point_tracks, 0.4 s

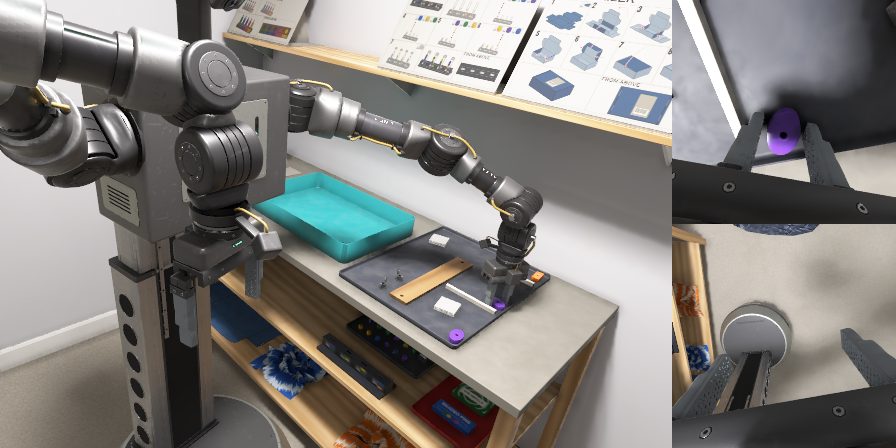R -146 112 614, -8 89 44, -49 35 -80, 110. L 435 206 1285, -9 89 44, 95 -6 30, 41. Base. Camera 733, 9 -89 -44
0: (220.2, 226.7, 0.562)
1: (253.7, 286.4, 0.666)
2: (184.8, 336.2, 0.563)
10: (507.0, 261.1, 1.231)
11: (505.4, 297.9, 1.294)
12: (486.2, 300.3, 1.275)
base: (0.000, 0.000, 0.000)

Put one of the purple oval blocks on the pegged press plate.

0: (220.2, 226.9, 0.561)
1: (253.7, 286.6, 0.666)
2: (184.8, 336.4, 0.562)
10: (507.0, 261.3, 1.232)
11: (503.0, 298.4, 1.292)
12: (488.8, 300.1, 1.278)
base: (0.000, 0.000, -0.001)
